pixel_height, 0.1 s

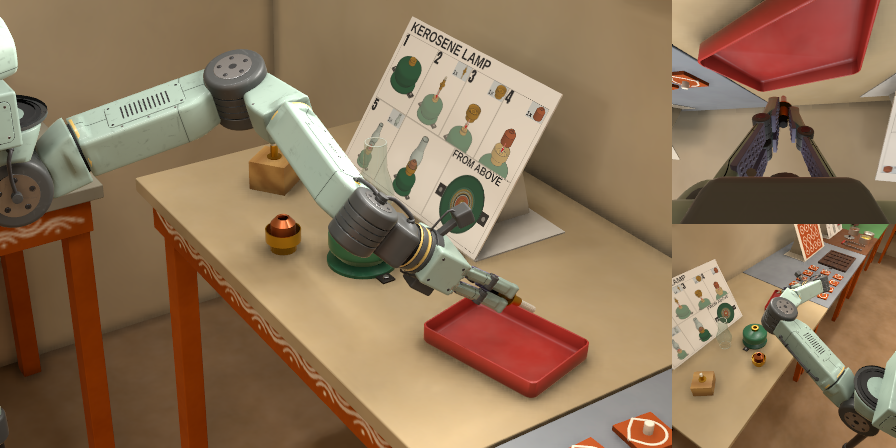R 230 853 1308, 77 58 25, -30 0 95, 11. Camera 959, 0 50 87, 100 -1 0

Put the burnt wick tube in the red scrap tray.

R496299092500500500489
